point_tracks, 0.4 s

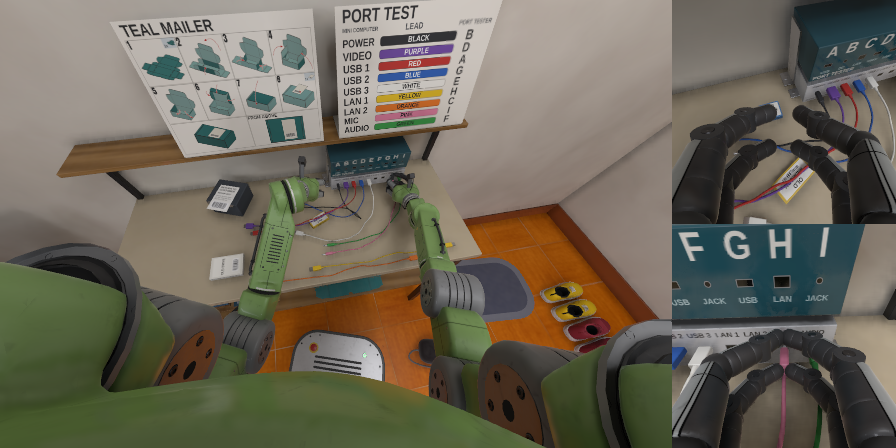R 234 -179 899, -17 -63 76, 98 -15 10, 0, tips 18 -6 146, 18 5 146, -18 8 147, -18 -8 147. L -83 -129 745, 12 -28 95, 99 12 -8, 13, tips 18 15 146, 18 -14 147, -18 -14 147, -18 14 147. Base. Camera 729, 0 -52 -85
0: (405.6, 194.4, 0.808)
1: (391.0, 178.7, 0.898)
2: (395.8, 178.0, 0.899)
3: (0.018, -0.006, 0.146)
4: (0.018, 0.005, 0.146)
5: (-0.018, 0.008, 0.147)
6: (-0.018, -0.008, 0.147)
10: (300.7, 188.9, 0.630)
11: (315.0, 184.7, 0.744)
12: (305.2, 183.7, 0.746)
13: (0.018, 0.015, 0.146)
14: (0.018, -0.014, 0.147)
15: (-0.018, -0.014, 0.147)
16: (-0.018, 0.014, 0.147)
base: (0.000, 0.000, 0.000)

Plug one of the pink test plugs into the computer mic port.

0: (404.1, 190.9, 0.815)
1: (389.8, 175.6, 0.904)
2: (394.6, 174.9, 0.906)
3: (0.018, 0.003, 0.142)
4: (0.018, -0.008, 0.140)
5: (-0.018, -0.008, 0.139)
6: (-0.018, 0.008, 0.139)
10: (300.7, 188.9, 0.631)
11: (315.0, 184.8, 0.744)
12: (305.3, 183.7, 0.747)
13: (0.018, 0.015, 0.147)
14: (0.018, -0.015, 0.147)
15: (-0.018, -0.015, 0.147)
16: (-0.018, 0.015, 0.147)
